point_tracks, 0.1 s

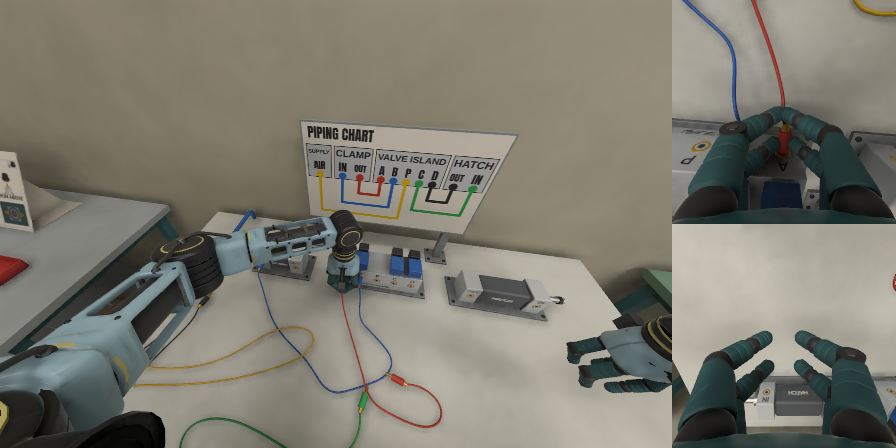R 465 267 404, 0 73 68, -98 -13 14, 22, tips 19 -19 131, 19 19 131, -19 19 131, -19 -19 131. L 20 175 656, 0 74 67, -99 -7 7, 0, tips 18 3 131, 19 -6 132, -19 -11 129, -19 12 130. Base. Head 11 43. Camera 630, 0 -73 -68
0: (658.2, 347.8, 0.322)
1: (606.3, 373.8, 0.401)
2: (579.4, 368.6, 0.407)
3: (0.019, -0.019, 0.131)
4: (0.019, 0.019, 0.131)
5: (-0.019, 0.019, 0.131)
6: (-0.019, -0.019, 0.131)
10: (342.8, 256.4, 0.576)
11: (338.3, 282.4, 0.657)
12: (345.1, 283.1, 0.656)
13: (0.018, 0.003, 0.131)
14: (0.019, -0.006, 0.132)
15: (-0.019, -0.011, 0.129)
16: (-0.019, 0.012, 0.130)
base: (0.000, 0.000, 0.000)
head: (0.191, 0.751)

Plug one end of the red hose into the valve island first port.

0: (657.6, 347.4, 0.323)
1: (606.0, 373.4, 0.402)
2: (579.1, 368.2, 0.408)
3: (0.019, -0.020, 0.131)
10: (343.4, 252.7, 0.584)
11: (338.9, 278.7, 0.666)
12: (345.8, 279.3, 0.664)
13: (0.018, -0.024, 0.112)
14: (0.019, 0.033, 0.101)
15: (-0.019, 0.023, 0.106)
16: (-0.019, -0.024, 0.105)
base: (0.000, 0.000, -0.001)
